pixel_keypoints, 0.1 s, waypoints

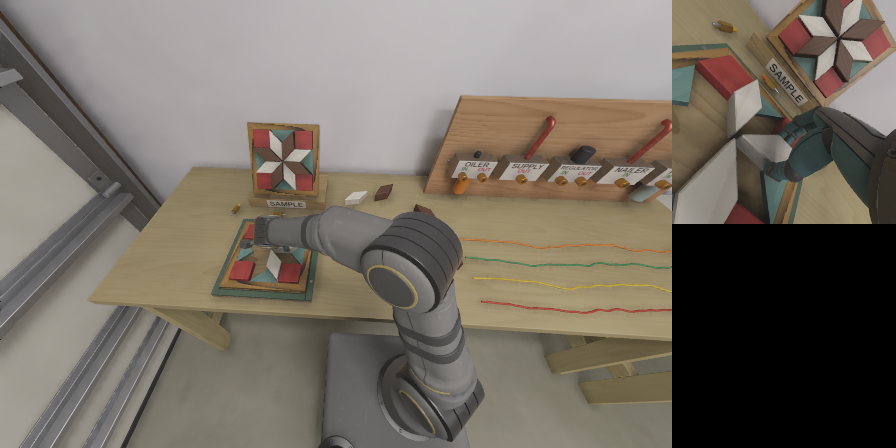R -143 56 682, 2 64 76, 5 -76 64, 35, tips 12 14 104, 17 62 105, 3 63 105. Base. Camera 1459, 0 -65 -76

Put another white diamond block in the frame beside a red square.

R445487502451539497454514506t500499500i500501500m500501500 B500499500
